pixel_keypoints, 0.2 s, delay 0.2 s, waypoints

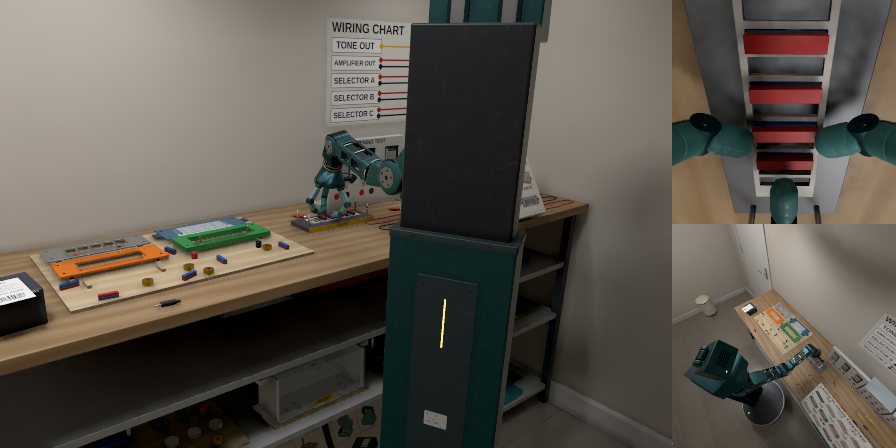R -35 -24 1702, -14 97 20, 14 22 -97, 38, tips 0 -31 137, 27 15 137, -17 10 132. Base. Camera 503, 2 -96 -29

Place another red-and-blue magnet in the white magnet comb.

R493431500487485503489492498t500498502i501501500m499500500
